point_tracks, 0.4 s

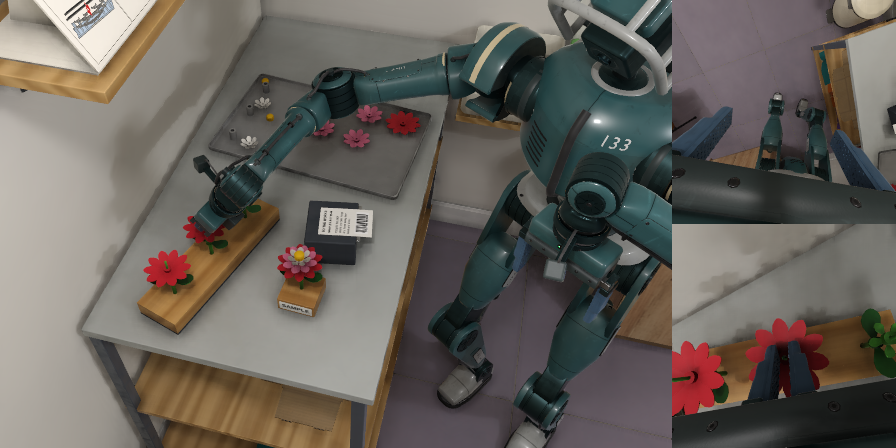R -267 -4 1392, -48 30 82, 53 -65 54, 12. L 309 89 969, 0 65 76, -69 -55 47, 110. Base. Camera 1197, 0 -65 -76
0: (223.6, 201.6, 1.293)
1: (198.3, 226.2, 1.383)
2: (208.2, 215.9, 1.401)
10: (576.5, 231.7, 0.878)
11: (516.6, 259.4, 1.000)
12: (593.6, 314.3, 0.939)
base: (0.000, 0.000, 0.000)

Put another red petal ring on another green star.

0: (224.0, 203.1, 1.297)
1: (200.5, 225.6, 1.390)
2: (206.7, 219.2, 1.401)
10: (576.6, 231.9, 0.878)
11: (516.7, 259.6, 1.000)
12: (593.7, 314.5, 0.939)
